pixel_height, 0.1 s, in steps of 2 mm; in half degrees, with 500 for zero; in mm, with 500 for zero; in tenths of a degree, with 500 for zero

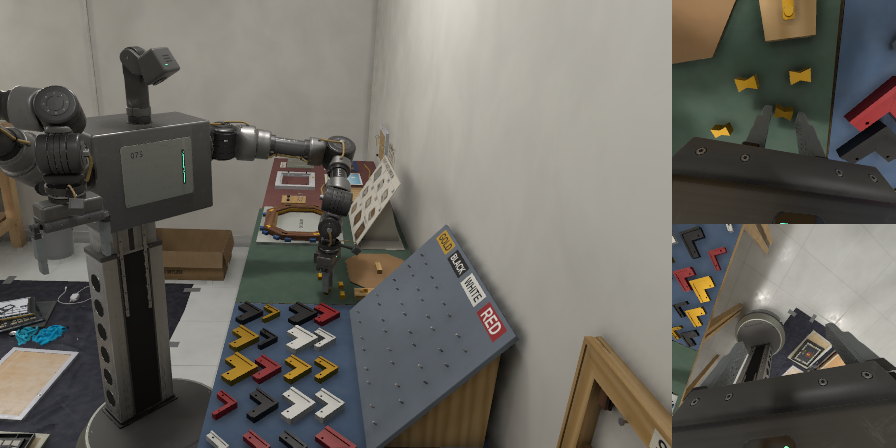R -484 471 951, 0 100 0, -67 0 -75, 110. L 11 815 1522, 0 100 0, -29 0 -96, 33. Base. Camera 1643, 2 37 93, 100 -5 0

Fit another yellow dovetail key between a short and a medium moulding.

R075257586 L326286411500500500500 B500500500
